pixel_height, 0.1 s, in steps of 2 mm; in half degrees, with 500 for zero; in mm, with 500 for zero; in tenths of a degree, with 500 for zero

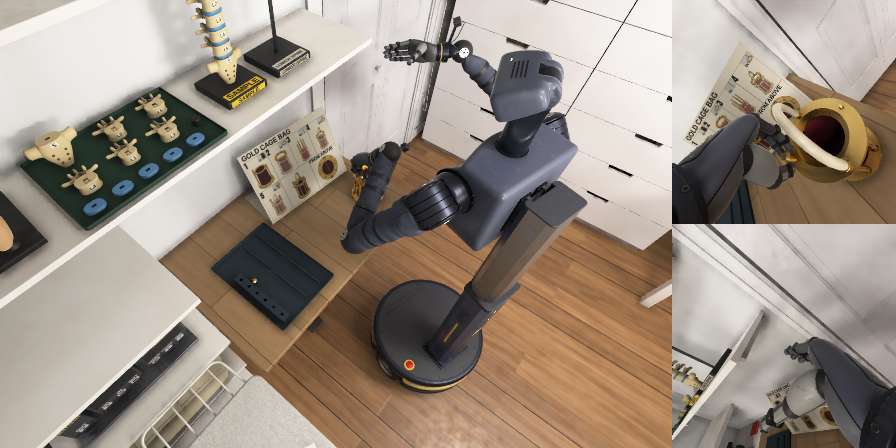R 215 718 1199, -82 4 -57, -56 9 82, 96, tips 15 -12 123, 21 106 124, 4 106 125, -13 107 122, -28 104 102. L 102 1072 973, -15 98 -10, 59 1 -80, 14, tips 14 -30 124, 23 -59 125, 6 -59 125, -10 -43 56, -22 -42 51. Base. Camera 2058, 0 82 57, 100 0 0

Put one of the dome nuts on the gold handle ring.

R397055670t500500500 L361175493500507499486t501491498i499503499m500505498r500501500l501500500 B500500500
